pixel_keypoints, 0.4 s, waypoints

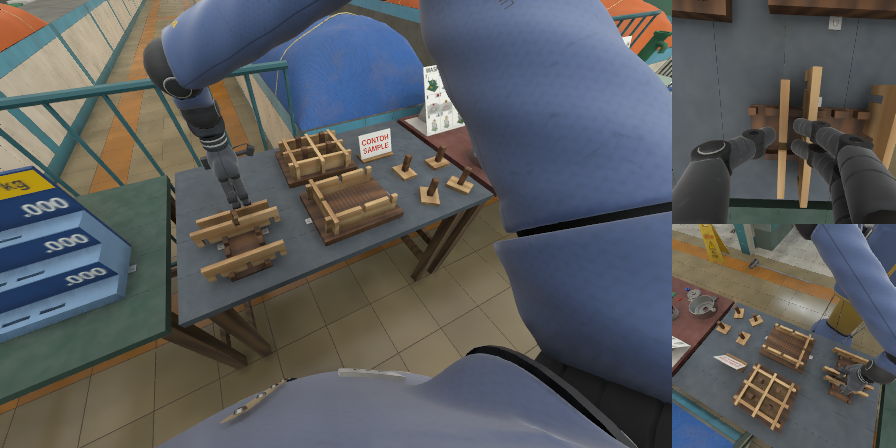R -297 -83 695, 1 64 77, 41 70 -58, 21, tips 0 -22 176, 15 21 178, -15 21 178. Base. Camera 597, 0 -64 -77

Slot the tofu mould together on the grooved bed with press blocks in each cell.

R389414509403456504404466513t500501500i500499500m500500500 B500500501
